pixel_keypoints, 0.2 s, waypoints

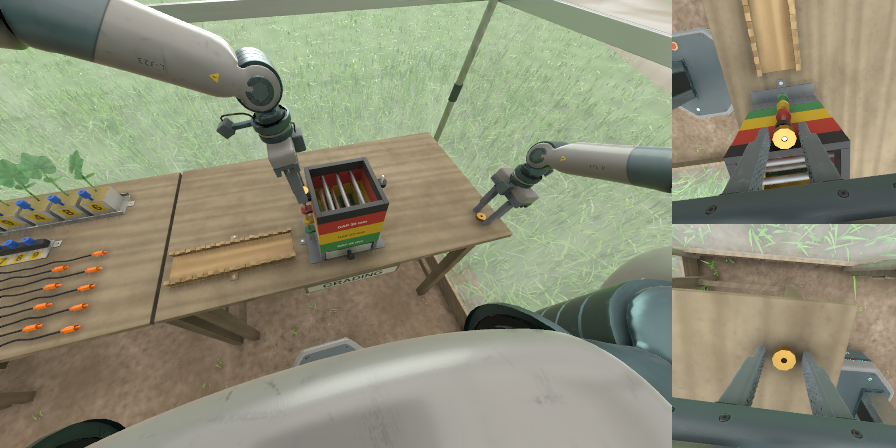R 520 -30 796, -15 58 80, 18 81 -56, 50. L -89 -82 561, 13 53 83, -25 -80 55, 40. Base. Camera 657, 0 -57 -82

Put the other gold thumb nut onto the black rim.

R670451498 L448393500 B500500500
